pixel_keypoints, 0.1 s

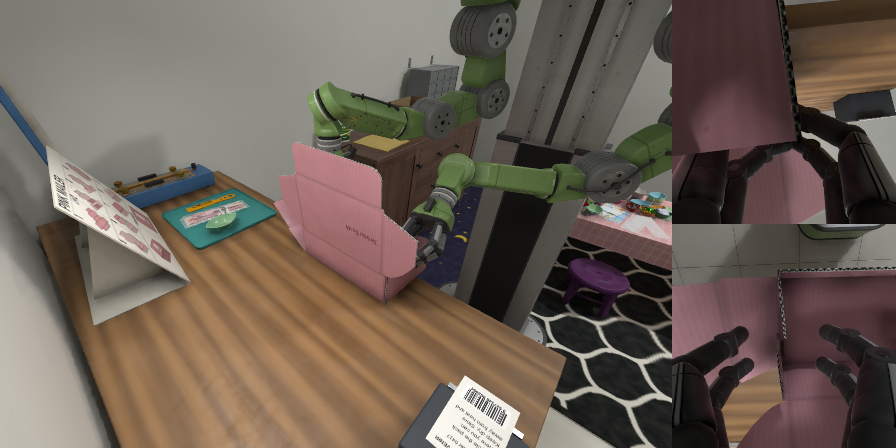R -10 -55 819, 4 86 51, 71 33 -62, 67, tips 18 -41 147, 18 42 147, -18 41 147, -18 -41 147. L 167 76 681, -52 81 -26, 71 25 -66, 4, tips 18 8 145, 18 -12 143, -18 2 140, -18 11 147. Base. Camera 1287, -1 -84 -54

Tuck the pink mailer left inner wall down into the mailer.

R492405499483462500506476500t500500500i500501500m500500500 L597497514578563521571559515t500494498i500506498m500503499r500490496 B500500500
